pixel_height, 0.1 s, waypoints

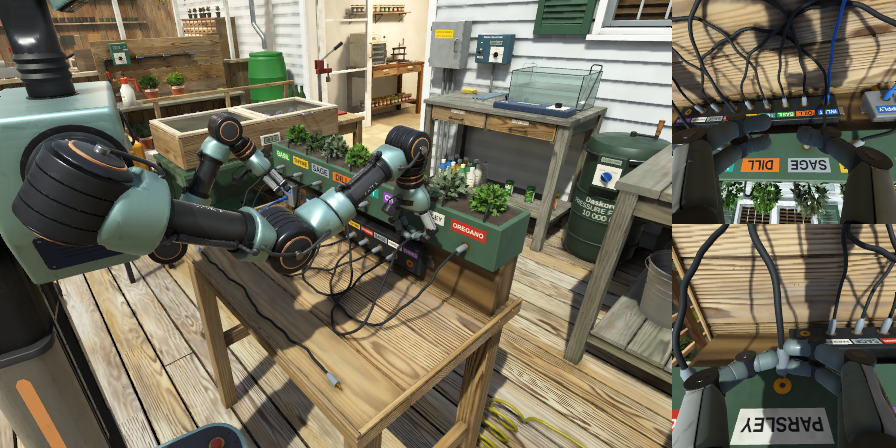R 171 459 795, 14 98 11, -66 1 75, 5, tips 0 -13 130, 12 8 130, -12 10 131. L -164 425 1023, 49 82 28, -48 -1 88, 24, tips 0 21 129, 12 -20 130, -12 -20 130. Base. Camera 629, -1 47 89, 100 3 0

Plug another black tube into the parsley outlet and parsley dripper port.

R414236170501500499495t500524481i500482487m500478485 L281189204499500500501t500500500i500500500m500500500 B500500500
